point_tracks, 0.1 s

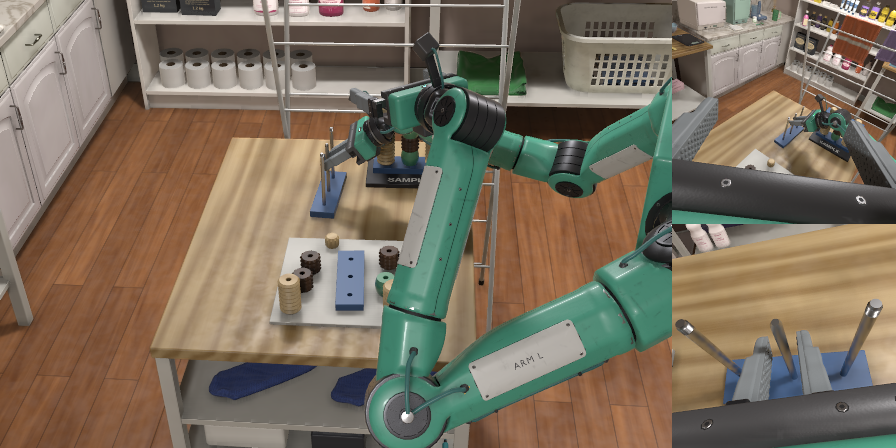R -19 -140 1994, -79 45 42, 10 -58 81, 22. L 84 -200 1313, -40 -34 85, 91 -28 31, 110. Base. Camera 1135, -3 -82 -58
0: (370.4, 133.6, 1.944)
1: (325.5, 165.0, 1.977)
2: (327.5, 155.0, 2.011)
10: (433.2, 104.3, 1.211)
11: (431.4, 75.5, 1.334)
12: (352.5, 96.5, 1.293)
base: (0.000, 0.000, 0.000)

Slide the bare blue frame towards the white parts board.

0: (370.3, 133.7, 1.944)
1: (326.0, 162.5, 1.986)
2: (327.0, 157.6, 2.002)
10: (433.5, 104.2, 1.211)
11: (431.7, 75.5, 1.334)
12: (352.8, 96.3, 1.293)
